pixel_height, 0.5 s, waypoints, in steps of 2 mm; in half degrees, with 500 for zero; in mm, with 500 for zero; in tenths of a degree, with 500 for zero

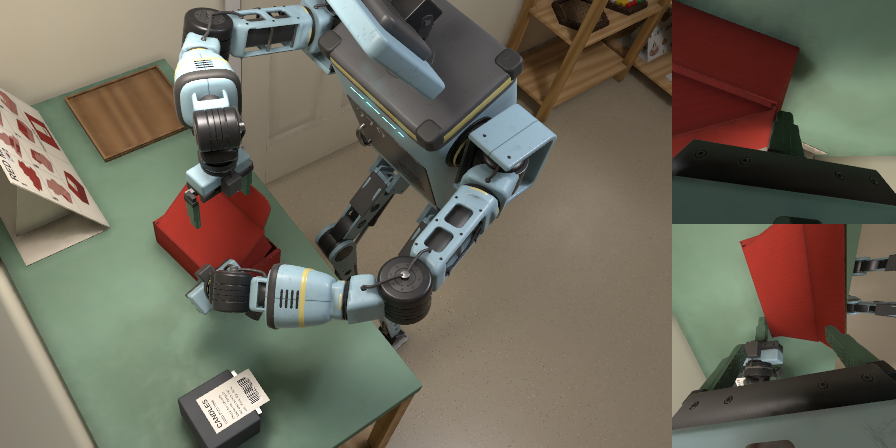R -107 1045 773, 0 100 0, 70 0 71, 110. L -140 1236 710, -34 78 53, -69 18 -70, 0. Base. Camera 2128, 9 81 58, 99 -11 0

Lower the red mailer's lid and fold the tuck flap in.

R223209528500499501500 L204282446500498500500 B500500500
